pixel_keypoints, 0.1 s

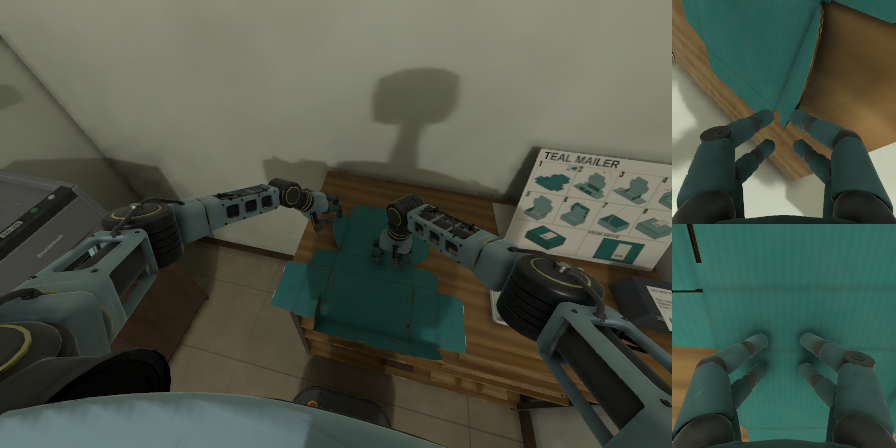R 161 103 767, -1 61 80, -97 -19 13, 32, tips 18 -24 131, 19 25 131, -19 25 131, -19 -28 131. L -10 -35 814, 54 20 82, -79 45 41, 14, tips 19 12 129, 19 -18 131, -19 -18 131, -19 18 131. Base. Camera 1547, 0 -61 -79

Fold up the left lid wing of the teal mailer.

R560520514562556511541550512t500498500i500503502m500504501r500506500 L475470507496487503501482508t502497499i500500500m500500500r500500500 B500500500
